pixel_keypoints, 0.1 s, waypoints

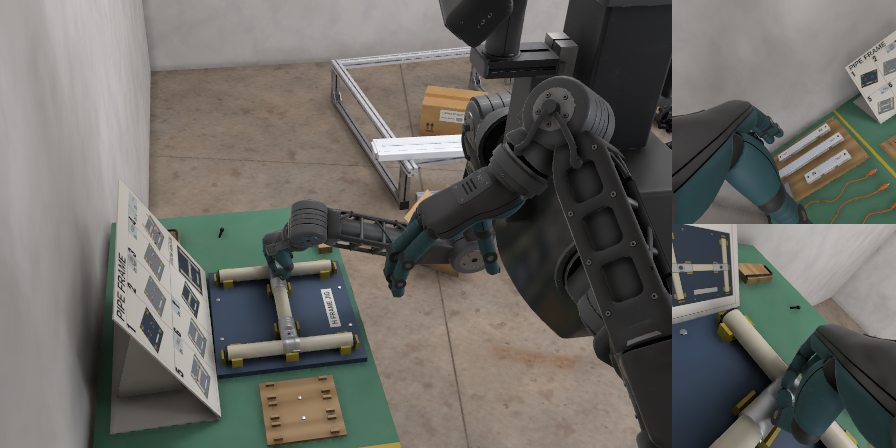R -126 108 1664, -3 82 58, -52 -51 69, 0, tips 17 36 106, 19 55 108, 7 45 64, -10 43 57. L 123 52 888, -3 82 58, 99 -7 15, 96, tips 15 12 123, 21 -106 124, 4 -106 125, -13 -107 122. Base. Camera 1848, 2 -82 -58

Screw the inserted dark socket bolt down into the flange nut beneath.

R439506501446576501436571500t500496501i500504500m500499501r500500501 L618434500655560500558574500 B500500500
